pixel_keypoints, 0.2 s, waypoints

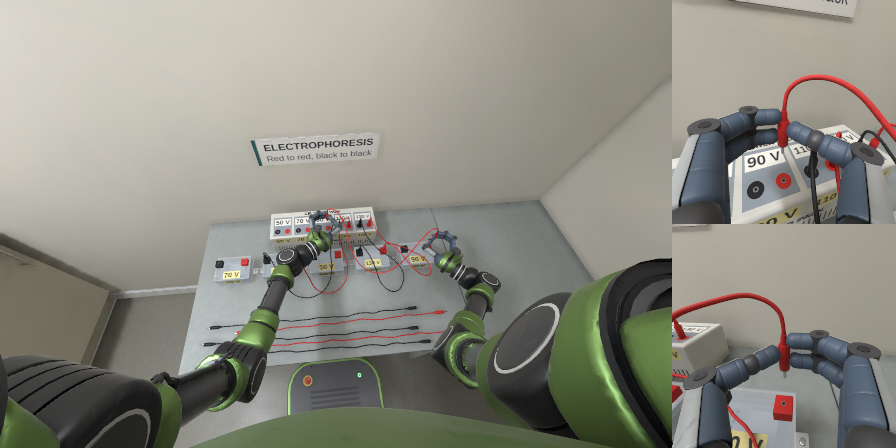R 369 36 938, -19 -82 55, 98 -21 2, 6, tips 0 -12 127, 12 11 131, -12 12 131. L -31 -37 937, 23 -81 54, 97 23 -6, 5, tips 0 11 127, 12 -11 131, -12 -12 131. Base. Camera 1781, 0 -55 -84

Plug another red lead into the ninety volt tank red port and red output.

R611555501595513500600512500t500503499i500497499m500497499 L483523504493484503490483503t500496498i500503499m500503499
